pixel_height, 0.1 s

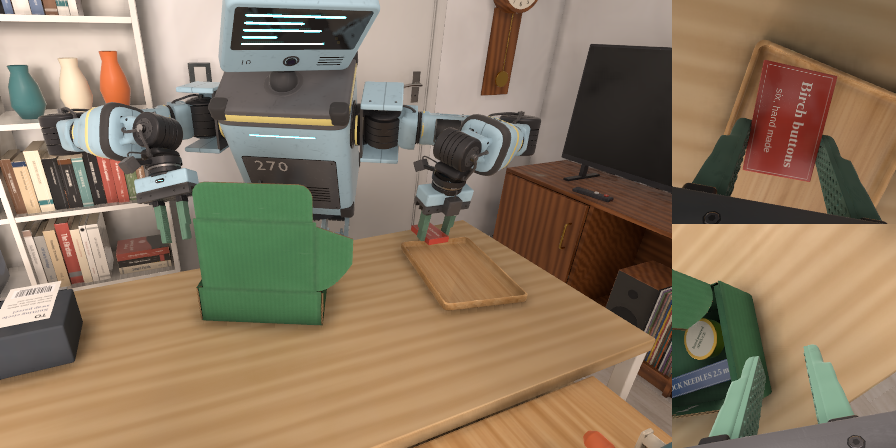R -307 375 725, 21 86 -47, -96 26 6, 32. L 228 421 844, -7 98 19, 94 0 34, 51. Base. Camera 494, 1 43 90, 100 -2 0

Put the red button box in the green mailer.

R175234120 L434222100500472500495 B500500500
